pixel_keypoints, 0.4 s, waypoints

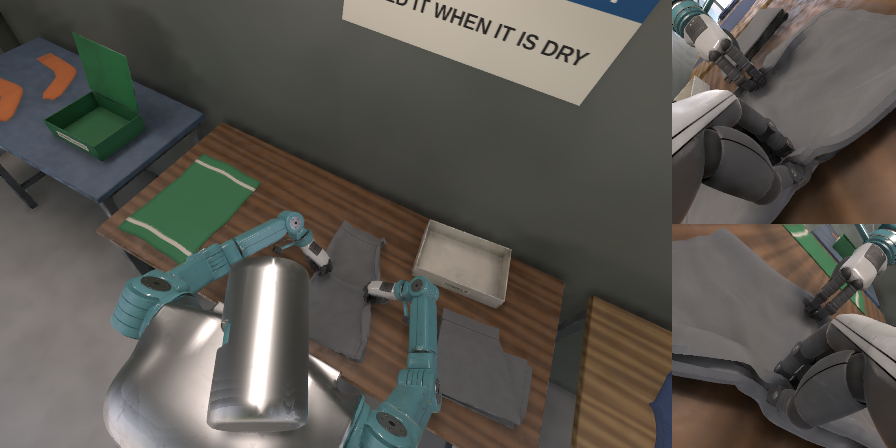R 121 256 1214, -17 53 83, -87 -48 13, 0, tips 17 46 121, 22 57 125, 4 54 124. L -61 162 1258, -2 61 79, -88 -38 27, 0, tips 17 -45 122, 21 -59 126, 4 -58 126. Base. Camera 1166, 10 -57 -81

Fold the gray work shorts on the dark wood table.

R547587482540611483534607483t503527485i497476488m501491495 L481534483479561485484565485t503470483i498526488m501515493 B500500500
